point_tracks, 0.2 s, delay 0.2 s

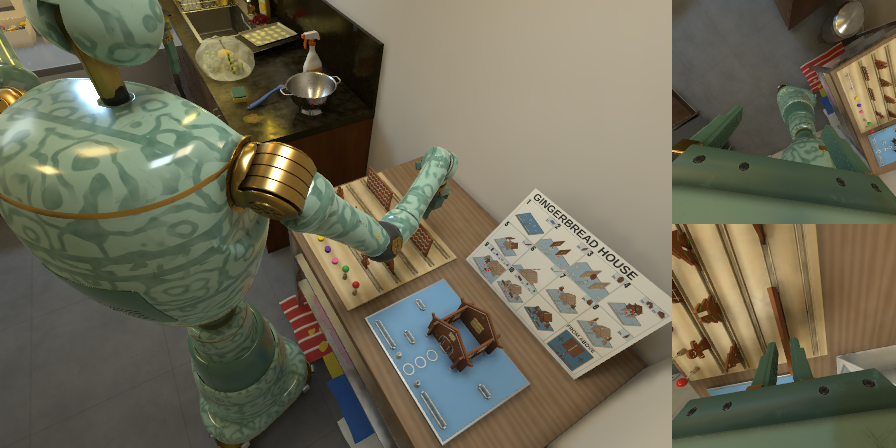R 263 -24 1068, -3 64 77, 88 -34 32, 18. L -445 -392 850, -3 64 77, 96 24 -16, 110. Base. Camera 942, 3 -64 -77
0: (430.2, 187.2, 0.975)
1: (415.6, 217.2, 1.062)
2: (425.6, 213.1, 1.074)
10: (132.3, 7.6, 0.757)
11: (176.3, 66.9, 0.839)
12: (129.7, 57.9, 0.860)
base: (0.000, 0.000, 0.000)

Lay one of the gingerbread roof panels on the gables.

0: (428.9, 190.2, 0.983)
1: (414.6, 219.7, 1.070)
2: (424.5, 215.6, 1.082)
10: (132.1, 7.7, 0.757)
11: (176.2, 66.9, 0.839)
12: (129.6, 57.9, 0.860)
